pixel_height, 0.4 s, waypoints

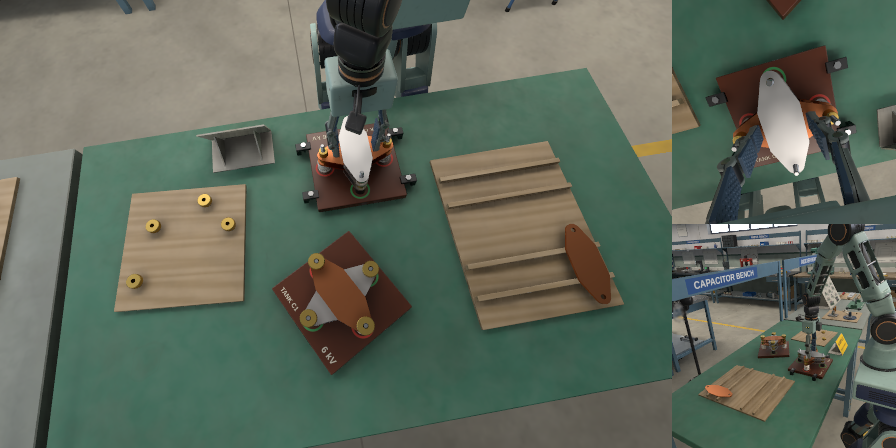R 25 511 343, 0 100 0, -99 -1 -16, 67. Base. Camera 602, -3 94 33, 100 3 0

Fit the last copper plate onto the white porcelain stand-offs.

R355141098500500500499
